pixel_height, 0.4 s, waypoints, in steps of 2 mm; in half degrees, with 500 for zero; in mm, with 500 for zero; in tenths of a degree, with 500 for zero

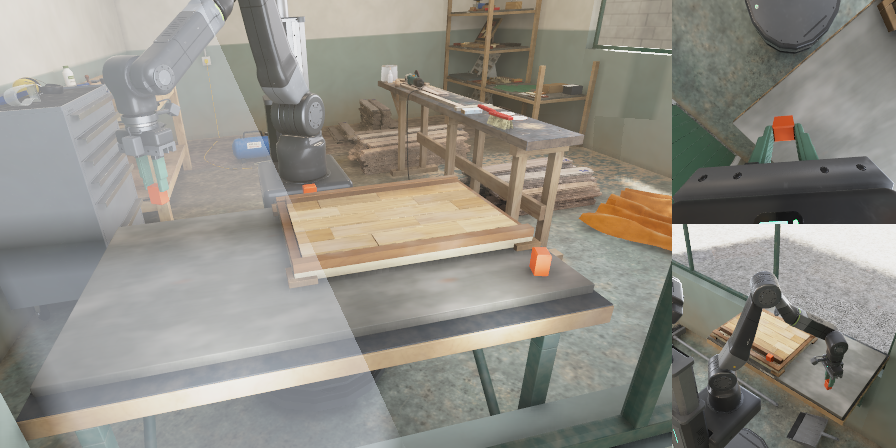R -405 309 875, 0 100 0, 93 0 -37, 29. Base. Camera 1226, -2 43 90, 100 5 0

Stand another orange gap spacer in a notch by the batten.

R221172467500481500472 B500500500
